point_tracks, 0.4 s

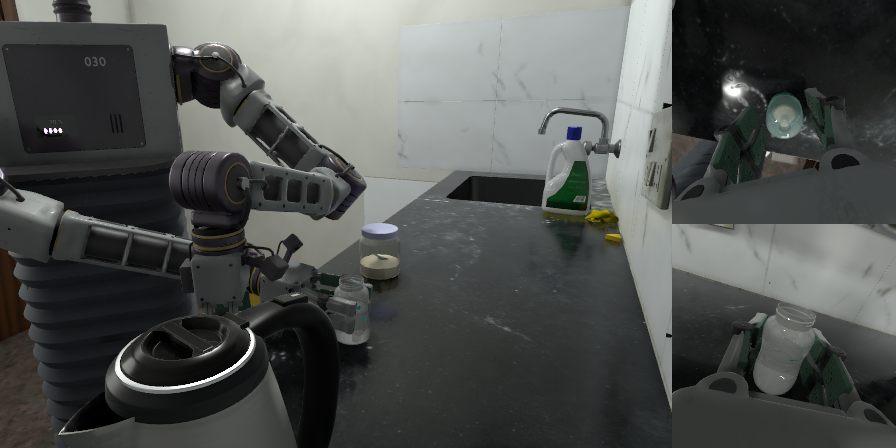R 26 128 701, 89 22 -39, -44 28 -86, 52. L -140 170 604, 3 96 29, 6 29 -96, 63. Camera 377, -3 -96 -29
0: (286.0, 284.1, 0.747)
1: (360.7, 295.5, 0.732)
2: (341.9, 315.5, 0.670)
10: (221.3, 266.5, 0.569)
11: (225.3, 368.0, 0.564)
12: (235.5, 333.3, 0.644)

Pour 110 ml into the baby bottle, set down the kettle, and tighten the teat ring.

0: (286.0, 284.3, 0.748)
1: (359.5, 297.0, 0.727)
2: (343.3, 314.2, 0.674)
10: (223.7, 284.8, 0.577)
11: (227.3, 385.1, 0.572)
12: (237.2, 348.9, 0.651)
